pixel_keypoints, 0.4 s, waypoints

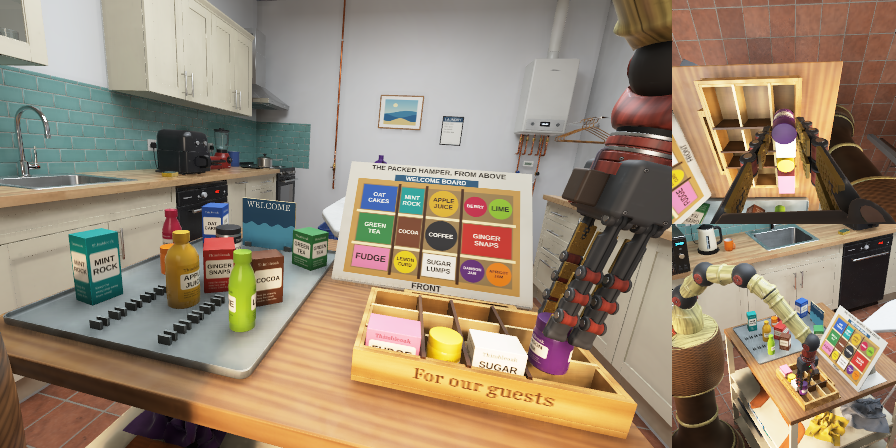R 264 106 372, -24 93 27, -22 22 -95, 38. Base. Camera 288, 7 -97 -22

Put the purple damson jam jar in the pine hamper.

R768501505712628498732661514 B500500500
